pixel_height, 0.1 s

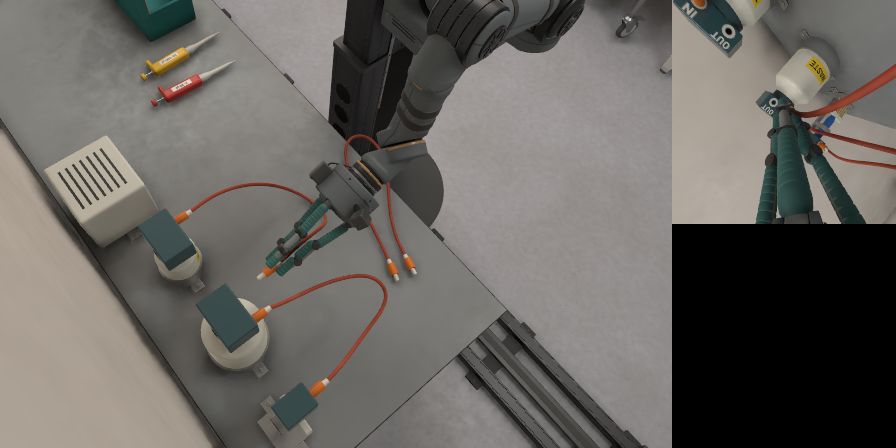R -50 878 331, -71 38 -60, 29 92 24, 18. Base. Camera 1064, 5 91 42, 100 -6 0

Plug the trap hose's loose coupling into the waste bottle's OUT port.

R267266188499500500482
